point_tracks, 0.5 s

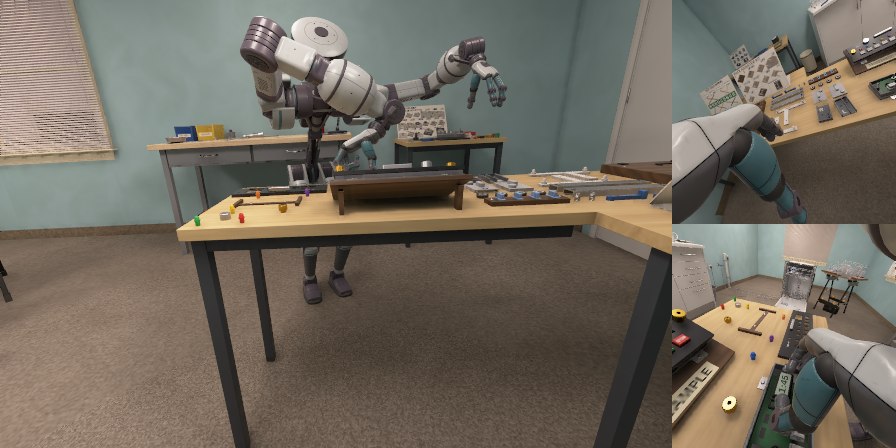R 64 -156 999, 0 100 -8, -100 0 8, 25, tips 24 27 134, 25 88 135, 9 55 79. L 596 -490 1229, 5 95 31, -30 -28 91, 119, tips 22 14 152, 30 -130 154, 6 -130 154. Base. Camera 969, -5 -95 -31
0: (354.3, 140.2, 1.009)
1: (361.2, 175.5, 0.997)
2: (347.6, 175.7, 1.001)
3: (0.024, 0.027, 0.134)
4: (0.025, 0.088, 0.135)
5: (0.009, 0.055, 0.079)
10: (484.7, 69.8, 1.192)
11: (469.6, 103.8, 1.292)
12: (495.1, 101.0, 1.166)
13: (0.022, 0.014, 0.152)
14: (0.030, -0.130, 0.154)
15: (0.006, -0.130, 0.154)
base: (0.000, 0.000, 0.000)

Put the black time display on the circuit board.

0: (355.3, 143.6, 1.012)
1: (360.1, 178.8, 1.001)
2: (351.1, 179.0, 1.003)
3: (0.025, 0.040, 0.130)
4: (0.027, 0.075, 0.130)
10: (484.6, 69.7, 1.191)
11: (469.5, 103.8, 1.292)
12: (495.1, 101.0, 1.166)
